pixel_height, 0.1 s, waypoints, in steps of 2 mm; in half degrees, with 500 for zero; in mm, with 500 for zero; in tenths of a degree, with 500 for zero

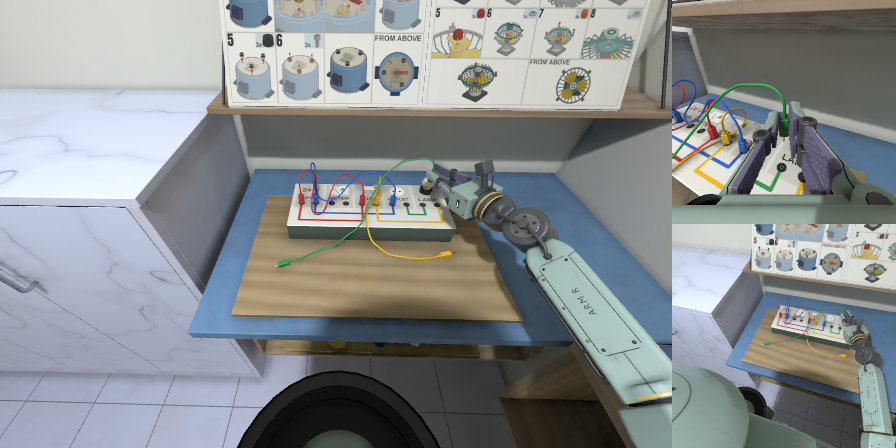R 243 376 530, -37 17 91, 92 -4 38, 12. Base. Camera 1349, 0 72 70, 100 0 0

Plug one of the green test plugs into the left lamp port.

R431189464502506503488 B500500500
